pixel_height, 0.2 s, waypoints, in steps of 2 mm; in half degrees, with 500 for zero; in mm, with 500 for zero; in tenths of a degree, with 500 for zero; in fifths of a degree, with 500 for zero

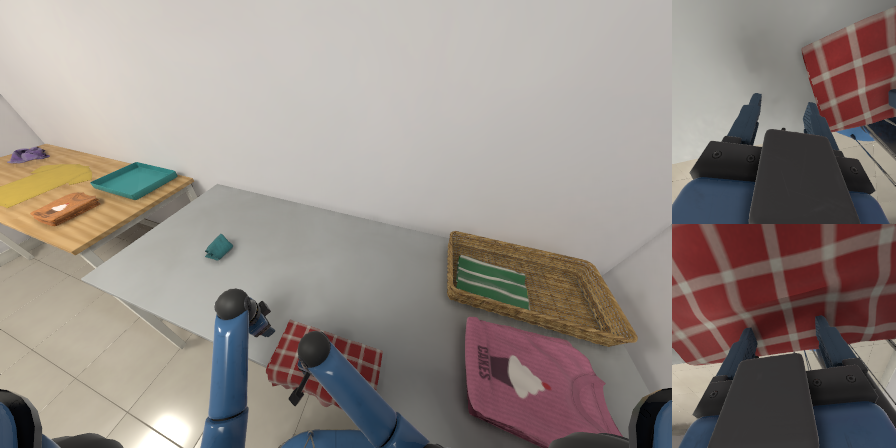R -49 786 198, 1 100 2, 94 0 -34, 80. L -230 724 323, 8 97 23, 64 12 -76, 58. Base. Head 0 42. Camera 1600, 0 67 74, 100 0 0

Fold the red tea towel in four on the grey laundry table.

R320370406500500499500 L264323438 B500500500
